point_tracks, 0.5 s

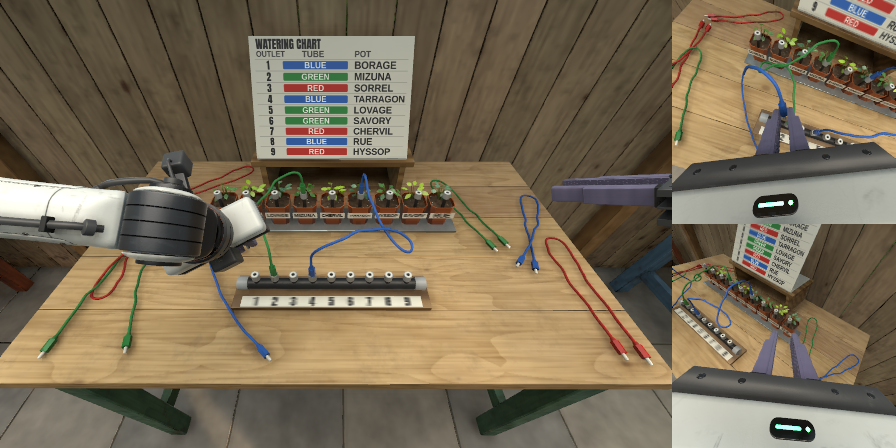R 380 -56 460, -45 -11 89, 84 -39 38, 24. L -165 34 507, -5 13 99, 88 -46 10, 13. Base. Head 0 45. Camera 574, 0 -70 -71
0: (678.3, 188.7, 0.353)
1: (558.8, 193.6, 0.451)
2: (573.1, 184.4, 0.468)
10: (220.0, 236.8, 0.388)
11: (252.2, 237.8, 0.509)
12: (235.3, 246.3, 0.505)
base: (0.000, 0.000, 0.000)
head: (0.001, 0.792)

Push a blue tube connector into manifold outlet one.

0: (678.1, 188.9, 0.353)
1: (558.7, 193.8, 0.452)
2: (573.0, 184.6, 0.468)
10: (207.5, 221.4, 0.367)
11: (261.6, 245.1, 0.472)
12: (255.2, 255.4, 0.468)
